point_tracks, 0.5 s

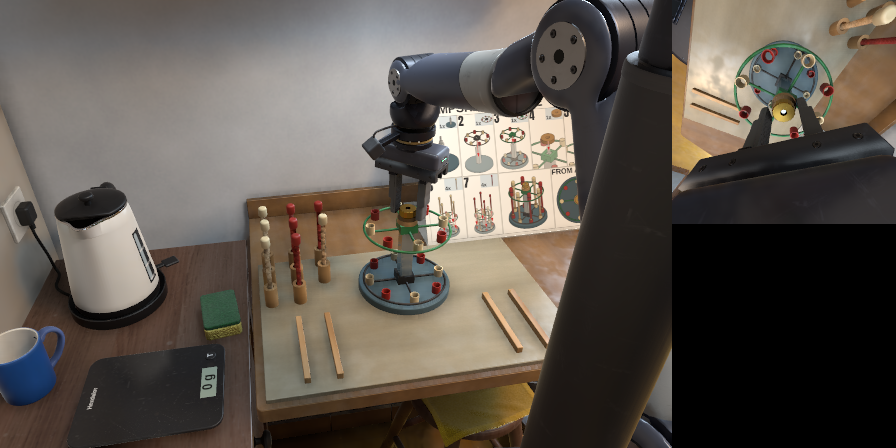R 124 -27 880, 2 85 53, -81 -30 50, 39. Base. Camera 623, -2 -85 -53
0: (411.4, 142.8, 0.816)
1: (422.5, 212.5, 0.865)
2: (392.4, 202.9, 0.894)
base: (0.000, 0.000, 0.000)

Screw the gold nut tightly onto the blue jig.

0: (411.3, 142.4, 0.815)
1: (413.3, 207.6, 0.878)
2: (400.5, 206.8, 0.881)
